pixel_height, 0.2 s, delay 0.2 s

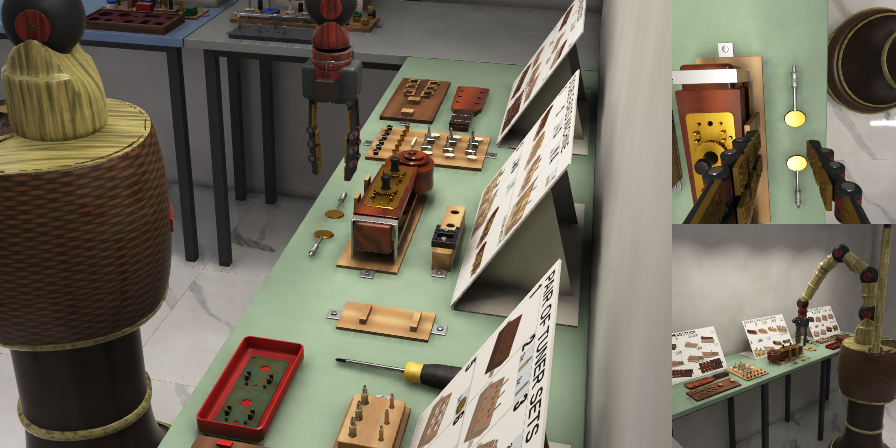R -6 638 1425, 1 100 0, -97 1 25, 46. Camera 779, 0 47 88, 100 0 0

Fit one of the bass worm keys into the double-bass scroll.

R322197075500500501500
